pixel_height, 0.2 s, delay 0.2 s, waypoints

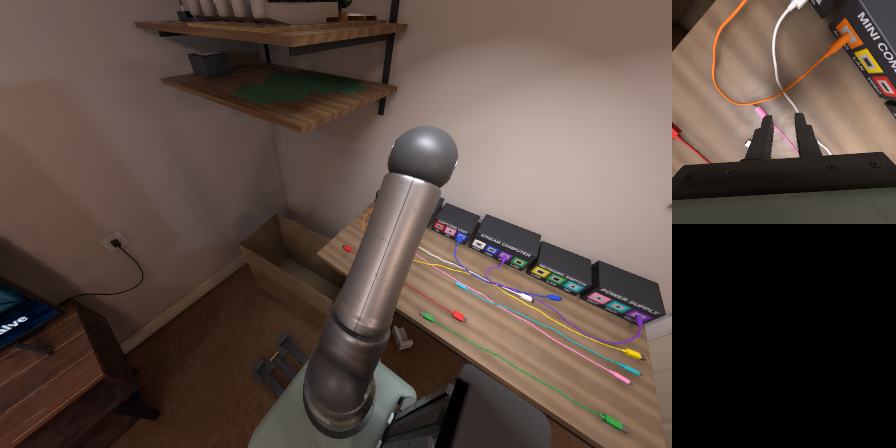R 238 595 628, -4 98 17, 97 0 25, 24. Base. Camera 684, 0 70 72, 100 0 0

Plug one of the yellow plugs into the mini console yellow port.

R393230080499436500500 B500500500
